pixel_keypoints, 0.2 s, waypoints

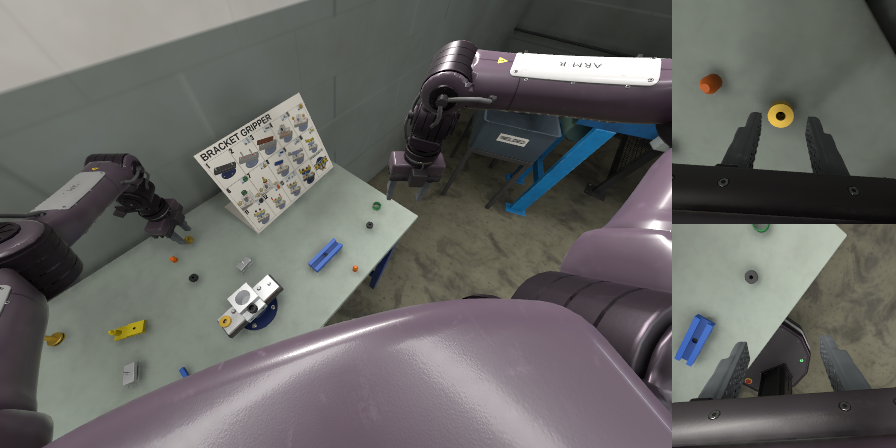R 176 -75 578, 0 54 84, 100 4 -2, 65. L -498 35 733, 0 54 84, -4 -84 54, 40. Base. Camera 678, 0 -54 -84

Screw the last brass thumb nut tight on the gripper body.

L324483499 B500500500
